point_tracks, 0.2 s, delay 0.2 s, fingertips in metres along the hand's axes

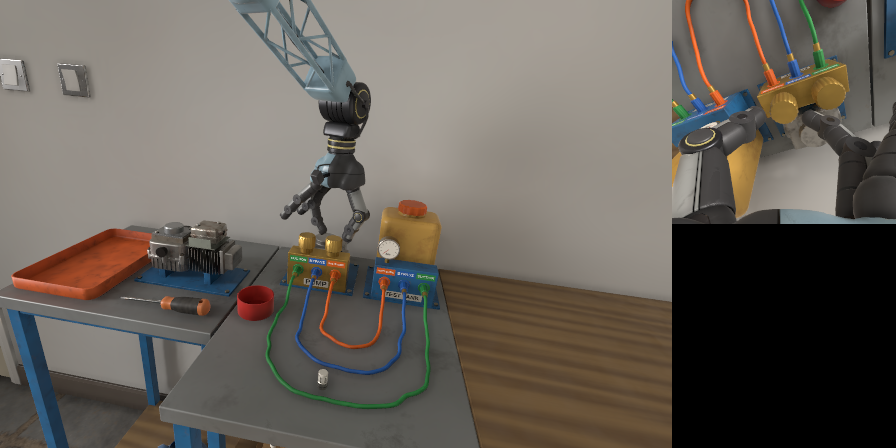R -3 12 816, -8 93 35, -84 -25 48, 44, tips 0 -35 176, 30 124 157, 0 33 178, -30 121 160. Camera 457, 8 -93 -35
0: (337.9, 177.1, 0.774)
1: (345.7, 231.6, 0.801)
2: (322.3, 224.5, 0.832)
3 thumb: (0.000, -0.035, 0.176)
4 index: (0.030, 0.124, 0.157)
5 middle: (0.000, 0.033, 0.178)
6 ring: (-0.030, 0.121, 0.160)

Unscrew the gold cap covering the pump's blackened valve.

0: (337.5, 179.2, 0.777)
1: (336.8, 235.3, 0.790)
2: (330.1, 224.8, 0.848)
4 index: (0.030, 0.124, 0.158)
6 ring: (-0.030, 0.125, 0.156)
